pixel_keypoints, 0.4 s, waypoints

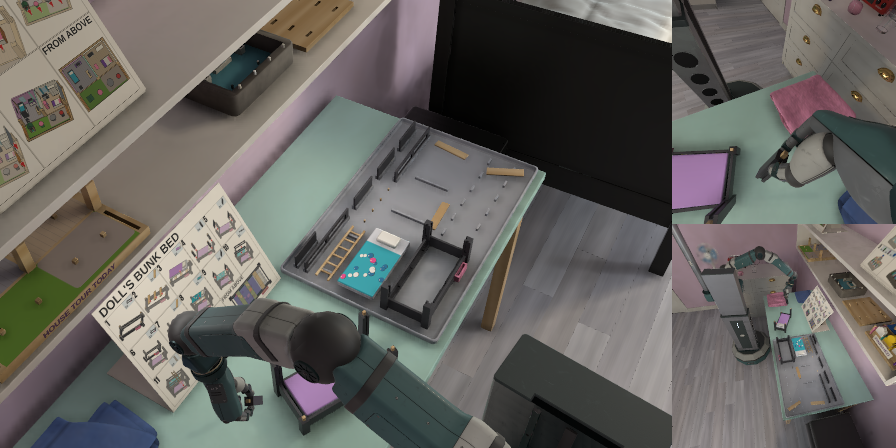R -168 341 1476, 31 22 92, 3 97 -24, 4, tips 16 34 124, 16 61 126, 7 45 63. Base. Camera 1508, -1 -66 -75

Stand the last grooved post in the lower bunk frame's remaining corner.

R428731518445748514448761512t503515495i502484495m500500500 B500500500
